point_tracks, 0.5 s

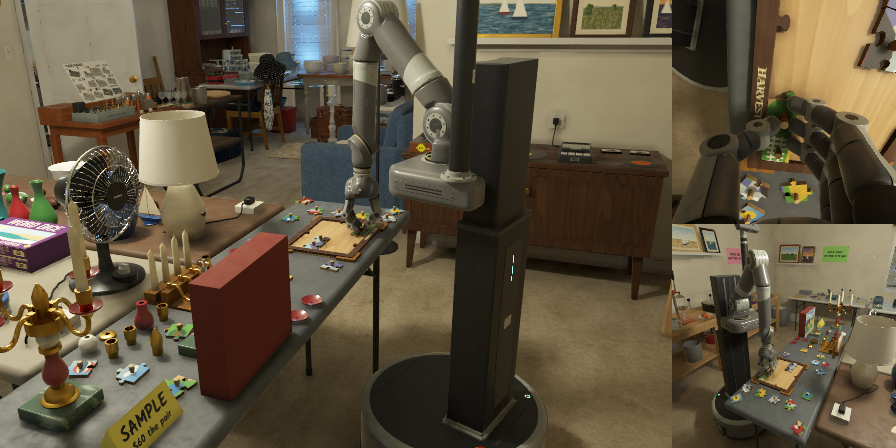R 87 3 2001, 0 94 34, -97 -9 24, 9, tips 0 -17 175, 30 12 177, 0 15 177, -30 14 177. Base. Camera 722, -2 -94 -34
0: (361.1, 190.3, 1.959)
1: (364.6, 224.3, 1.997)
2: (356.3, 223.5, 2.004)
3: (0.000, -0.017, 0.175)
4: (0.030, 0.012, 0.177)
5: (0.000, 0.015, 0.177)
6: (-0.030, 0.014, 0.177)
base: (0.000, 0.000, 0.000)

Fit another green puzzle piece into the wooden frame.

0: (361.2, 190.7, 1.960)
1: (365.1, 224.8, 1.998)
2: (355.9, 223.9, 2.005)
3: (0.000, -0.019, 0.175)
4: (0.030, 0.015, 0.177)
5: (0.000, 0.017, 0.178)
6: (-0.030, 0.017, 0.177)
